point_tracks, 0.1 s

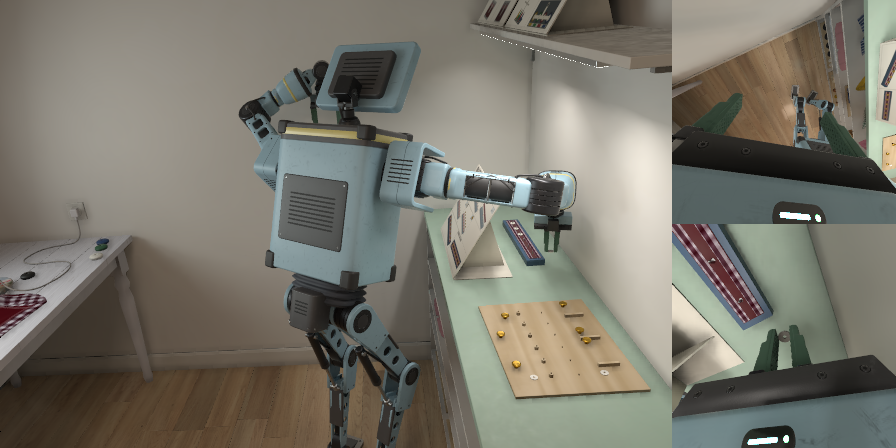R 705 78 1752, 9 92 37, 95 4 -32, 17. L -32 -386 2084, 10 92 38, 79 16 -60, 110. Base. Camera 1670, -10 -92 -37
0: (552.2, 212.7, 1.707)
1: (544.0, 246.4, 1.758)
2: (556.0, 247.0, 1.746)
10: (323.4, 93.0, 2.039)
11: (339.9, 125.0, 2.045)
12: (314.0, 123.3, 2.123)
base: (0.000, 0.000, 0.000)

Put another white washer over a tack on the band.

0: (552.2, 212.7, 1.707)
1: (544.6, 246.5, 1.757)
2: (555.4, 247.0, 1.746)
10: (323.5, 93.0, 2.038)
11: (339.9, 125.0, 2.045)
12: (314.0, 123.2, 2.123)
base: (0.001, 0.001, 0.095)
